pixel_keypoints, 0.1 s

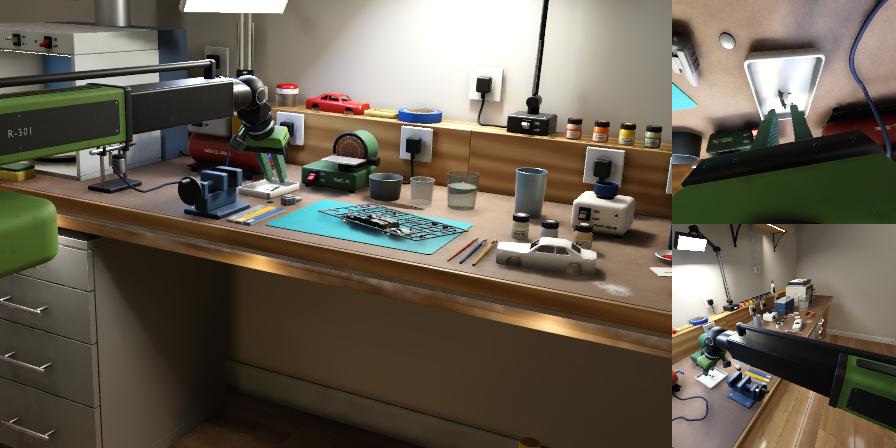R -143 -115 1979, 18 65 74, -93 -12 33, 24. Camera 470, 3 -96 -27

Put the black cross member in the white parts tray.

R423362487455410491424405497
